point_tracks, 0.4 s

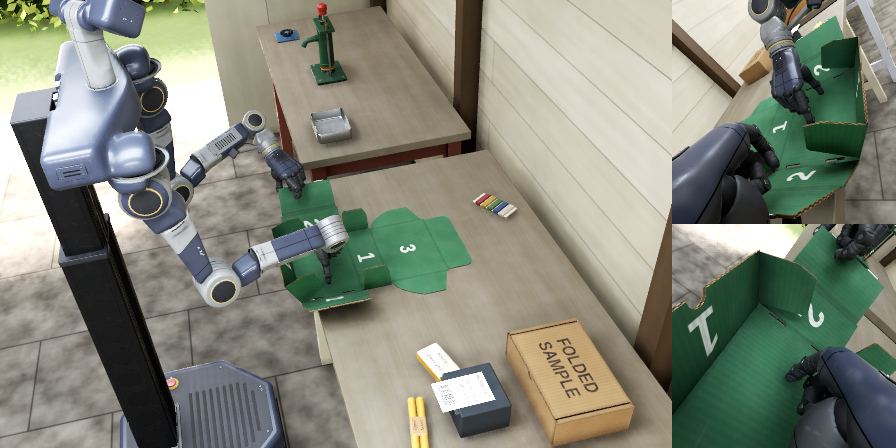R -28 113 1950, 9 77 63, -19 -61 77, 65, tips 18 -9 122, 16 99 126, 6 44 74, -10 40 66, -21 39 60. L -129 -74 2066, 24 86 45, -62 -22 76, 28, tips 17 -17 107, 16 -77 107, 6 -44 74, -10 -40 66, -21 -39 60. Base. Camera 1314, -8 -78 -62
0: (320.3, 230.9, 1.874)
1: (327.5, 275.2, 1.917)
2: (321.9, 254.5, 1.983)
3: (0.018, -0.009, 0.122)
4: (0.016, 0.099, 0.126)
5: (0.006, 0.044, 0.074)
6: (-0.010, 0.040, 0.066)
7: (-0.021, 0.039, 0.060)
10: (278.6, 159.6, 2.012)
11: (285.5, 195.4, 2.084)
12: (295.0, 198.8, 2.048)
13: (0.017, -0.017, 0.107)
14: (0.016, -0.077, 0.107)
15: (0.006, -0.044, 0.074)
16: (-0.010, -0.040, 0.066)
17: (-0.021, -0.039, 0.060)
base: (0.000, 0.000, 0.000)

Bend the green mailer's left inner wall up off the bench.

0: (319.9, 233.4, 1.881)
1: (326.4, 276.3, 1.926)
2: (321.9, 259.9, 1.981)
3: (0.017, -0.008, 0.123)
4: (0.016, 0.092, 0.128)
10: (283.8, 159.0, 1.952)
11: (289.4, 195.1, 2.029)
12: (297.2, 200.4, 1.990)
13: (0.017, -0.017, 0.106)
15: (0.006, -0.044, 0.075)
16: (-0.010, -0.041, 0.066)
